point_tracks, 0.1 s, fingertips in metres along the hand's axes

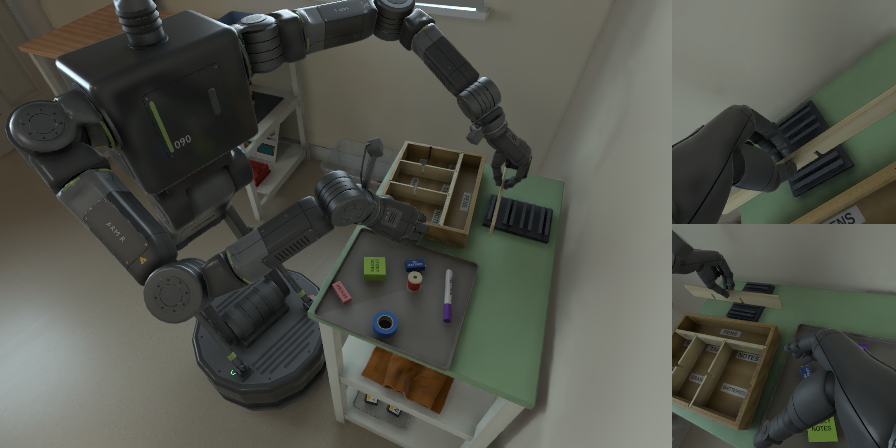R 128 -26 822, 10 -6 99, 92 39 -7, 96, tips 15 -12 123, 21 106 124, 4 106 125, -13 107 122, -28 104 102. L 409 -102 948, 5 67 74, -90 -29 32, 0, tips 15 -39 125, 21 -54 124, 3 -54 125, -10 -40 66, -21 -40 59. Base. Camera 1565, -5 -67 -74
0: (399.6, 212.4, 0.703)
1: (370.3, 200.2, 0.826)
2: (421.2, 221.2, 0.818)
3 thumb: (0.015, -0.012, 0.123)
4 index: (0.021, 0.106, 0.124)
5 middle: (0.004, 0.106, 0.125)
6 ring: (-0.013, 0.107, 0.122)
7 little: (-0.028, 0.104, 0.102)
10: (517.0, 140.8, 0.859)
11: (498.2, 180.3, 0.951)
12: (506.9, 182.4, 0.945)
13 thumb: (0.015, -0.039, 0.125)
14 index: (0.021, -0.054, 0.124)
15 middle: (0.003, -0.054, 0.125)
16 ring: (-0.010, -0.040, 0.066)
17 little: (-0.021, -0.040, 0.059)
base: (0.000, 0.000, 0.000)

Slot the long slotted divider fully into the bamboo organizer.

0: (399.5, 212.3, 0.703)
1: (370.2, 200.1, 0.826)
2: (421.1, 221.2, 0.818)
10: (509.7, 137.8, 0.862)
11: (491.7, 177.4, 0.954)
12: (500.2, 179.5, 0.948)
13 thumb: (0.015, -0.050, 0.121)
14 index: (0.020, -0.048, 0.122)
15 middle: (0.004, -0.050, 0.123)
